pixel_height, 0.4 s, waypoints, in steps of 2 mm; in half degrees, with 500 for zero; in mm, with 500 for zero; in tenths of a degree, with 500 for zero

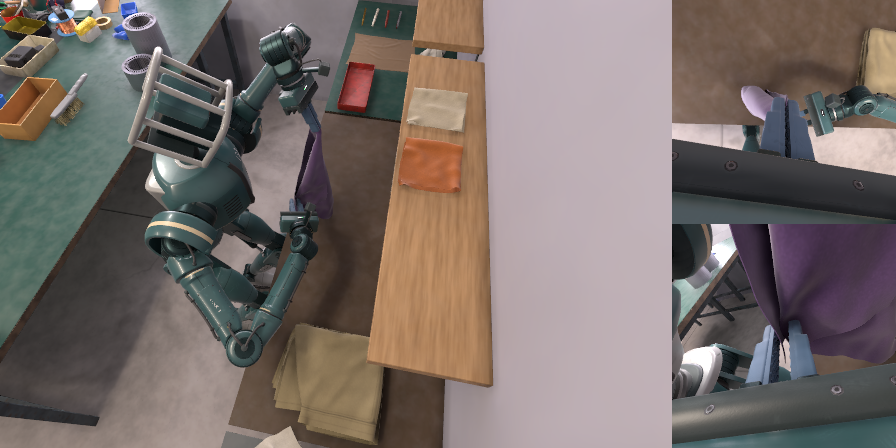R -130 968 678, -21 30 93, 96 22 14, 11. L -54 682 722, 37 90 -21, -33 -8 -94, 2. Base. Camera 1929, 0 85 53, 100 0 0

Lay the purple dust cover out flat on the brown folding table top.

R293203481500528500500 L324127619500500500502 B500500500
